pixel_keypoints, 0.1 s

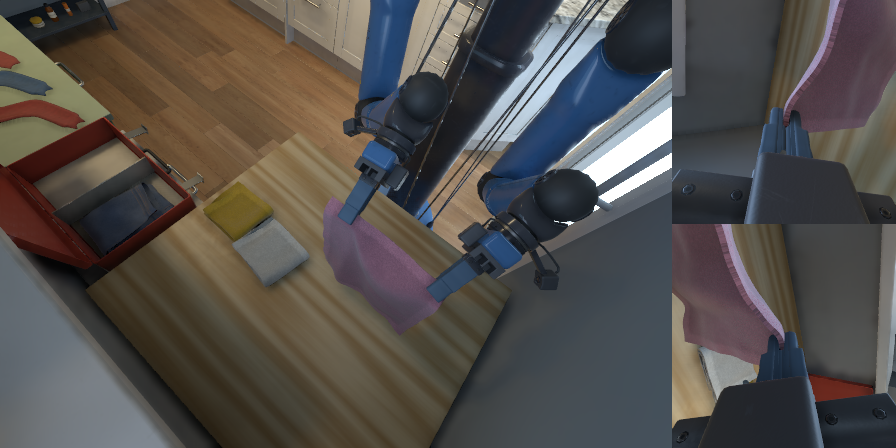R 22 -15 515, -52 83 17, -30 0 -95, 3. L 162 105 477, -72 65 23, 28 -3 96, 4. Base. Camera 1483, 12 -46 -88

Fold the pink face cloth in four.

R550395505513486500511485510 L664524499602594495601598505
